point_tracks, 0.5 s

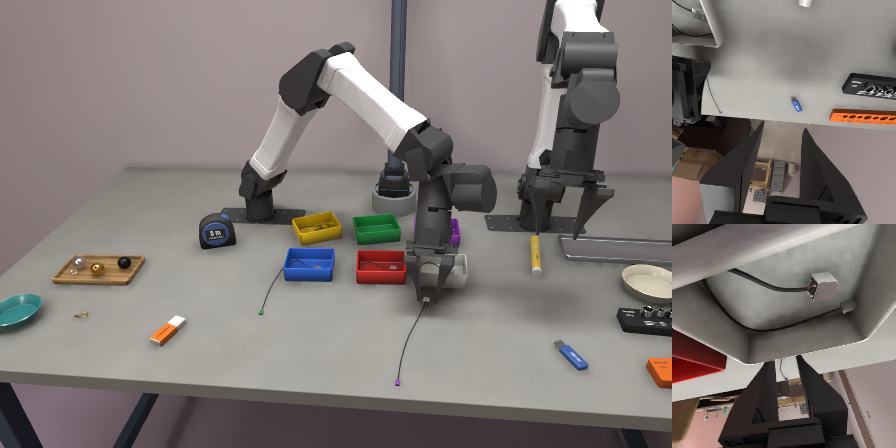R 158 123 863, -9 100 -3, 97 8 -23, 27. L 338 9 771, -12 99 8, 95 13 -27, 50. Camera 1361, -3 -86 -51
0: (433.0, 224.8, 0.867)
1: (413.2, 293.0, 0.868)
2: (441.0, 296.1, 0.857)
10: (567.9, 150.5, 0.762)
11: (580.5, 232.2, 0.762)
12: (531.7, 225.9, 0.781)

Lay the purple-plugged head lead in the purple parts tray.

0: (432.1, 224.9, 0.868)
1: (419.5, 293.7, 0.866)
2: (431.2, 295.2, 0.861)
10: (567.8, 150.6, 0.762)
11: (580.4, 232.2, 0.762)
12: (531.6, 225.9, 0.781)
